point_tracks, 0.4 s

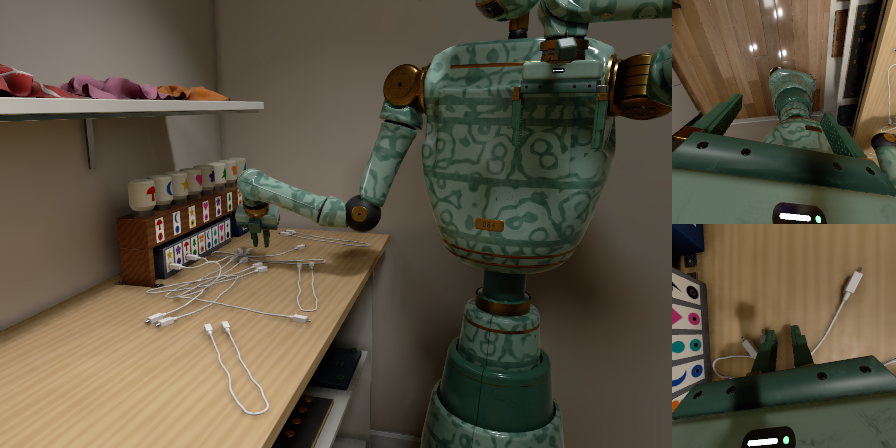R -211 51 1460, 0 73 68, 99 7 -7, 21. L 355 -137 837, 0 97 22, -83 -13 54, 110. Base. Camera 412, 0 -97 -22
0: (256.1, 209.2, 1.378)
1: (253.2, 240.4, 1.461)
2: (267.4, 241.5, 1.459)
10: (561.4, 61.4, 0.810)
11: (513.1, 137.2, 0.872)
12: (598.3, 140.3, 0.802)
base: (0.000, 0.000, 0.000)

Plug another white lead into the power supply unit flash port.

0: (246.0, 204.7, 1.370)
1: (245.6, 236.7, 1.454)
2: (259.8, 237.1, 1.450)
10: (561.3, 61.4, 0.810)
11: (513.1, 137.3, 0.872)
12: (598.3, 140.4, 0.802)
